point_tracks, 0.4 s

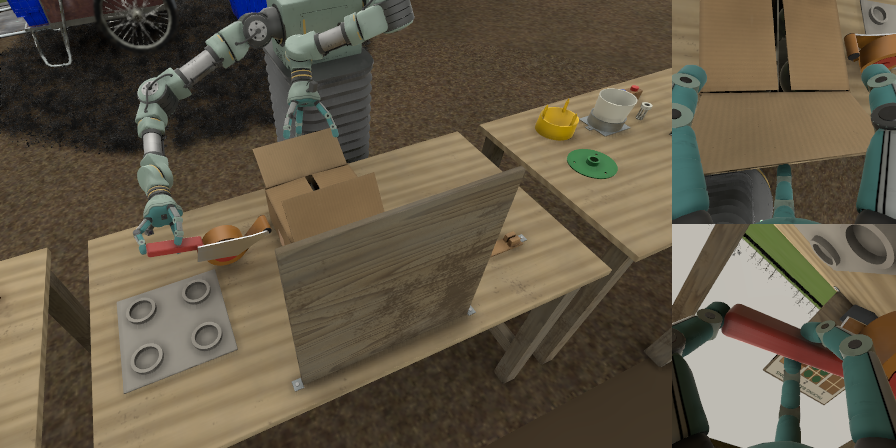R -413 51 1025, 39 76 -53, 90 -18 40, 55, tips 0 -61 146, 20 16 149, -11 17 147. L -84 -254 1183, 9 99 6, -62 10 -78, 142, tips 0 82 147, 71 -41 147, -71 -41 147. Base. Camera 921, -2 -68 -73
0: (161.4, 208.0, 1.088)
1: (153.3, 246.5, 1.010)
2: (185.1, 240.4, 1.040)
3: (0.000, -0.061, 0.146)
4: (0.020, 0.016, 0.149)
5: (-0.011, 0.017, 0.147)
10: (302.1, 92.7, 1.176)
11: (286.0, 132.9, 1.120)
12: (323.9, 136.7, 1.246)
13: (0.000, 0.082, 0.147)
14: (0.071, -0.041, 0.147)
15: (-0.071, -0.041, 0.147)
base: (0.000, 0.000, 0.000)

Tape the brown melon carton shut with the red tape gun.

0: (163.6, 211.5, 1.099)
1: (159.1, 249.1, 1.024)
2: (184.0, 244.0, 1.047)
3: (0.001, -0.040, 0.146)
4: (-0.028, 0.000, 0.114)
5: (0.026, -0.005, 0.115)
10: (302.2, 92.6, 1.176)
11: (286.1, 132.8, 1.120)
12: (324.0, 136.6, 1.246)
13: (0.000, 0.083, 0.147)
